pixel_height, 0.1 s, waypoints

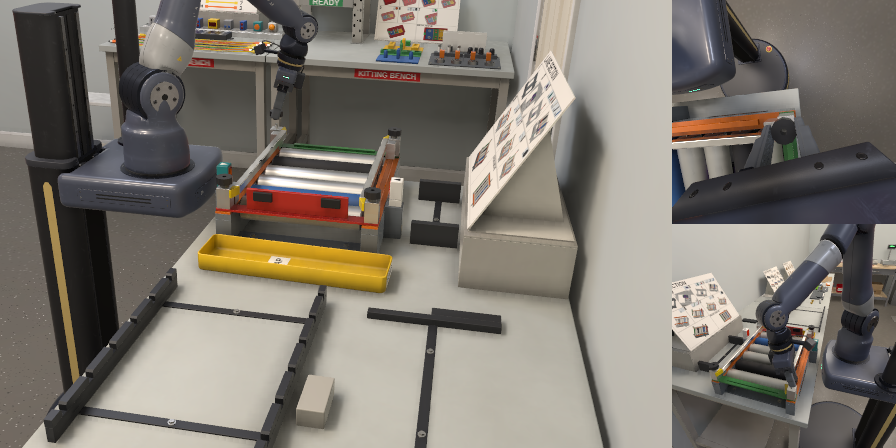R -138 500 1770, -26 96 0, 0 0 100, 31. Base. Camera 666, 1 42 91, 100 -3 0

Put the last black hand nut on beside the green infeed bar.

R275113161500501500469 B500500500
